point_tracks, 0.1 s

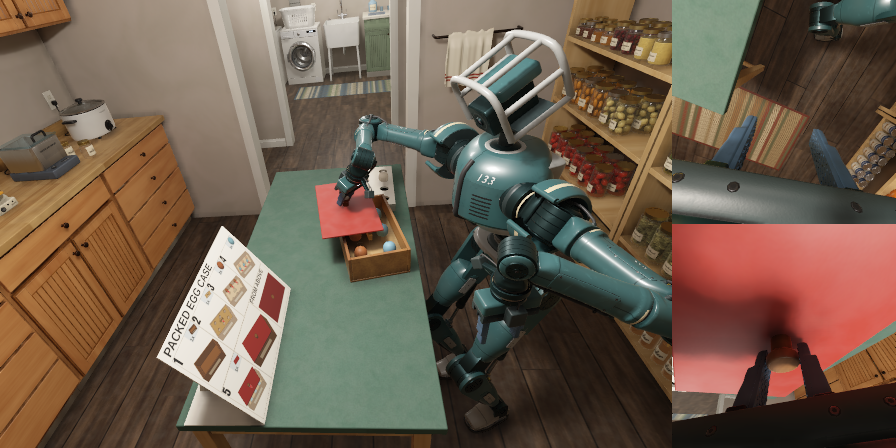R 28 -85 1284, -26 54 80, -69 48 -55, 31. L 335 226 759, 10 80 59, 99 -16 5, 60. Base. Camera 839, -10 -81 -58
0: (353.4, 176.5, 1.188)
1: (347.9, 195.5, 1.298)
2: (338.1, 201.9, 1.270)
10: (507.2, 292.4, 0.689)
11: (515.9, 329.3, 0.761)
12: (478.7, 336.3, 0.757)
base: (0.000, 0.000, 0.000)

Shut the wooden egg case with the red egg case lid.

0: (366.2, 181.0, 1.154)
1: (356.4, 202.4, 1.254)
2: (352.6, 205.0, 1.243)
10: (507.4, 292.6, 0.688)
11: (516.1, 329.5, 0.761)
12: (478.9, 336.4, 0.757)
